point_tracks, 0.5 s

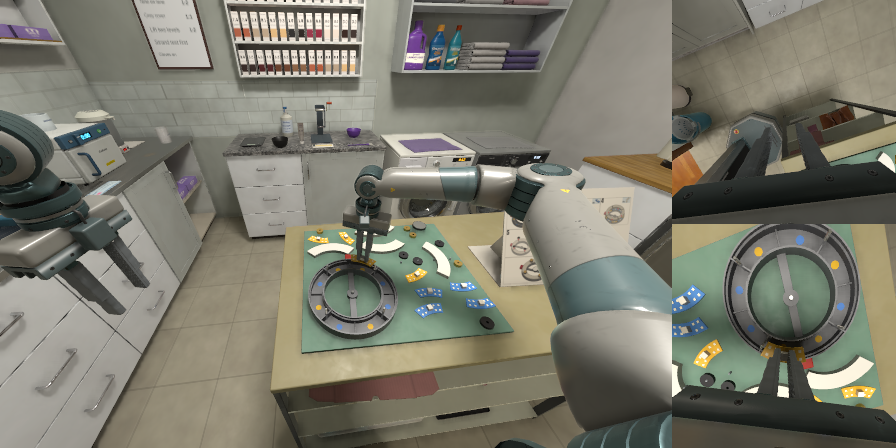R 87 103 717, 0 80 59, -93 -22 29, 13. L -370 124 398, 0 80 60, 9 -60 80, 44. Base. Camera 1428, 0 -80 -60
0: (365.1, 225.2, 0.646)
1: (367.1, 256.5, 0.712)
2: (357.1, 253.9, 0.722)
10: (80.9, 242.3, 0.326)
11: (140.6, 278.7, 0.423)
12: (110.7, 309.2, 0.372)
base: (0.000, 0.000, 0.000)

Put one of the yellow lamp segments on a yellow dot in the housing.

0: (364.4, 236.1, 0.670)
1: (365.8, 265.2, 0.737)
2: (357.2, 262.8, 0.745)
10: (81.1, 242.3, 0.326)
11: (140.7, 278.7, 0.423)
12: (110.8, 309.2, 0.372)
